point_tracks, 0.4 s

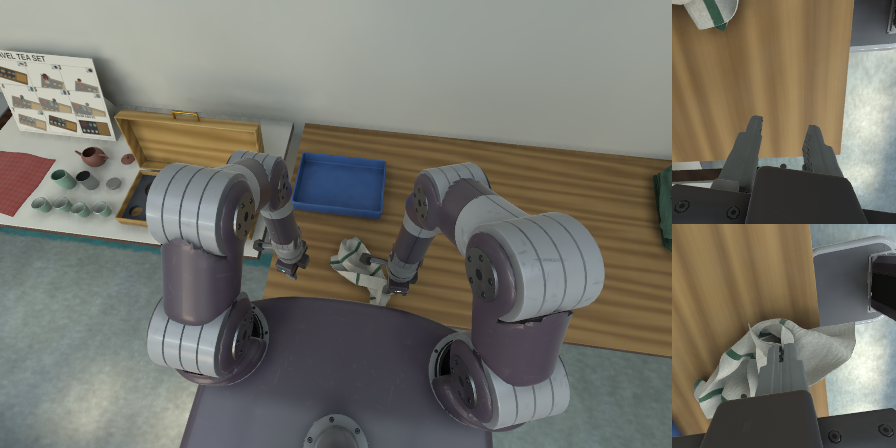R 158 172 910, 1 47 88, -13 87 -47, 3. L -120 133 975, 0 46 89, -39 82 -42, 40. Base. Head 8 62. Camera 1020, 0 -47 -88
0: (398.7, 269.8, 0.804)
1: (392.1, 280.9, 0.915)
2: (391.6, 288.7, 0.905)
10: (289.9, 252.2, 0.869)
11: (290.4, 276.5, 0.962)
12: (299.2, 258.7, 0.988)
base: (0.000, 0.000, 0.000)
head: (0.141, 1.082)

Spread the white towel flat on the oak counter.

0: (398.8, 269.5, 0.803)
1: (391.8, 281.1, 0.913)
2: (391.3, 288.0, 0.904)
10: (290.0, 252.1, 0.869)
11: (290.4, 276.4, 0.962)
12: (299.3, 258.7, 0.988)
